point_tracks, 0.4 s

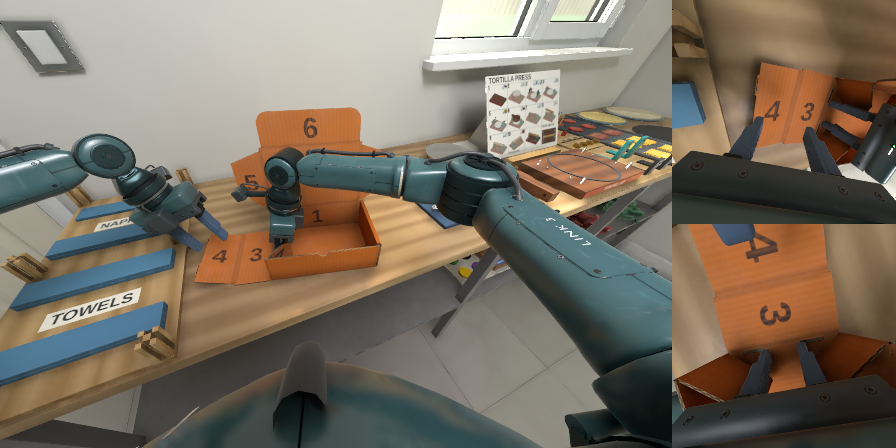R -136 56 531, -23 75 62, -18 -66 73, 36. L -269 33 475, 37 64 68, 92 -37 -15, 56. Base. Camera 415, 0 -74 -67
0: (281.7, 206.5, 0.457)
1: (277.5, 255.8, 0.511)
2: (277.7, 238.3, 0.552)
10: (156.8, 198.0, 0.394)
11: (223.0, 232.0, 0.469)
12: (193.2, 244.9, 0.480)
base: (0.000, 0.000, 0.000)

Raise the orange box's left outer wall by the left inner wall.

0: (283.2, 210.9, 0.466)
1: (278.9, 259.0, 0.520)
2: (279.1, 241.6, 0.561)
10: (160.4, 219.5, 0.425)
11: (223.2, 246.7, 0.499)
12: (196.2, 259.3, 0.512)
